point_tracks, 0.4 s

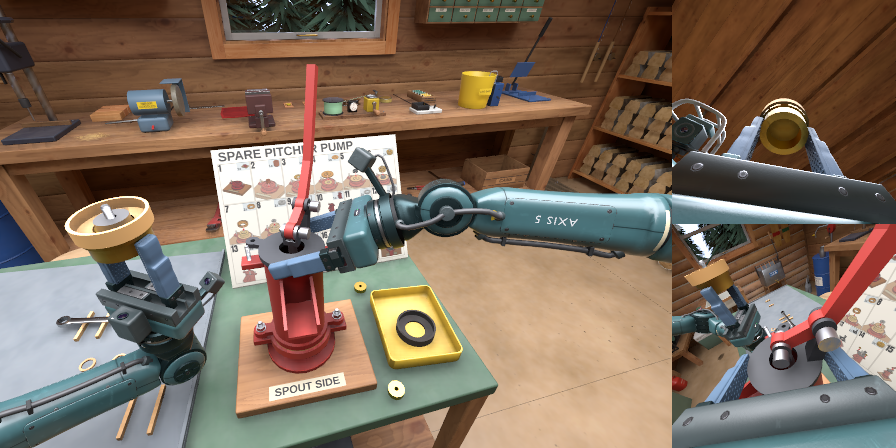R -62 33 430, -92 26 31, 15 -48 86, 92. L -229 20 331, 0 -83 -57, -95 -17 24, 58. Base. Head -11 34. Camera 506, 0 -82 -57
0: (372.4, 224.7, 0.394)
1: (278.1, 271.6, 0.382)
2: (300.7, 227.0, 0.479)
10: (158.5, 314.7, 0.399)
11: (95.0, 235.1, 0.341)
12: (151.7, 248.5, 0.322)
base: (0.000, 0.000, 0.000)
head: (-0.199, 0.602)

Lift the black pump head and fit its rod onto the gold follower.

0: (374.8, 205.4, 0.371)
1: (276.9, 253.0, 0.368)
2: (298.4, 209.4, 0.453)
10: (157.7, 314.3, 0.397)
11: (96.9, 234.9, 0.337)
12: (146.8, 246.7, 0.321)
head: (-0.198, 0.601)
